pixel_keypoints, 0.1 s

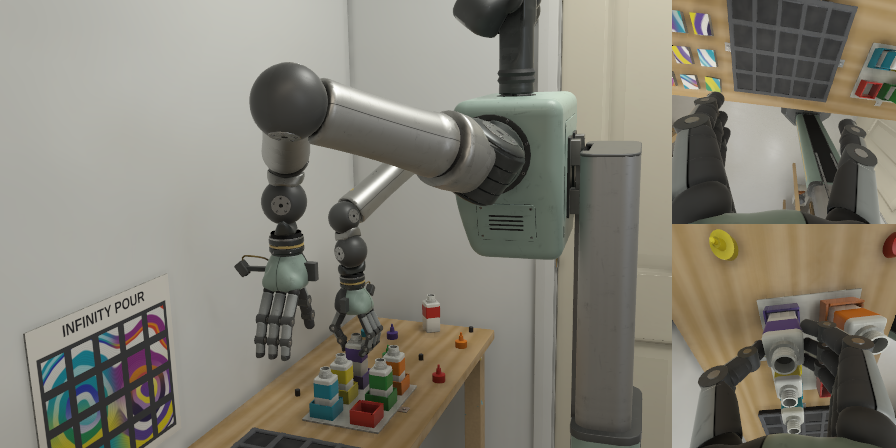R 47 290 1803, 5 98 20, 89 4 -44, 38, tips 0 -28 144, 23 27 146, 0 27 146, -23 26 146. L -76 191 1310, 4 98 20, 37 -20 91, 126, tips 0 76 145, 23 -74 147, 0 -74 147, -23 -74 147. Base. Camera 1575, -4 -98 -20

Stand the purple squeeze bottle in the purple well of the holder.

R516618502511688500527691504t500508498i500495499m500494499r500497499 L451563500 B500500500
